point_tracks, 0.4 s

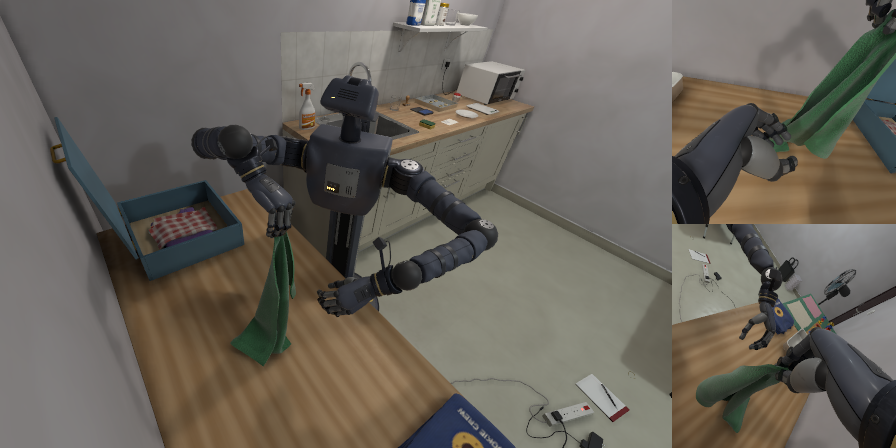R -138 12 770, -9 85 52, 88 31 -36, 0, tips 14 43 124, 22 52 126, 2 50 125, -13 47 121, -27 49 110. L -24 180 865, -64 12 76, 66 -42 62, 25, tips 15 -27 125, 21 -67 125, 4 -67 125, -13 -68 121, -28 -70 109. Base. Camera 1690, 9 -78 -62
0: (277.7, 182.7, 0.708)
1: (274.7, 226.7, 0.774)
2: (281.4, 229.3, 0.767)
3: (0.014, 0.043, 0.124)
4: (0.022, 0.052, 0.126)
5: (0.002, 0.050, 0.125)
6: (-0.013, 0.047, 0.121)
7: (-0.027, 0.049, 0.110)
10: (356.7, 291.2, 0.774)
11: (331.5, 284.6, 0.879)
12: (320.3, 293.8, 0.851)
13: (0.015, -0.027, 0.125)
14: (0.021, -0.067, 0.125)
15: (0.004, -0.067, 0.125)
16: (-0.013, -0.068, 0.121)
17: (-0.028, -0.070, 0.109)
base: (0.000, 0.000, 0.000)

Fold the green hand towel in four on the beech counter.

0: (281.7, 179.5, 0.720)
1: (276.6, 223.8, 0.782)
2: (284.0, 226.1, 0.777)
3: (0.021, 0.085, 0.098)
4: (0.018, 0.025, 0.112)
5: (0.005, 0.039, 0.118)
6: (-0.013, 0.048, 0.121)
7: (-0.027, 0.050, 0.110)
10: (356.7, 291.2, 0.774)
11: (331.6, 284.6, 0.879)
12: (320.3, 293.8, 0.851)
13: (0.015, -0.026, 0.125)
17: (-0.028, -0.071, 0.109)
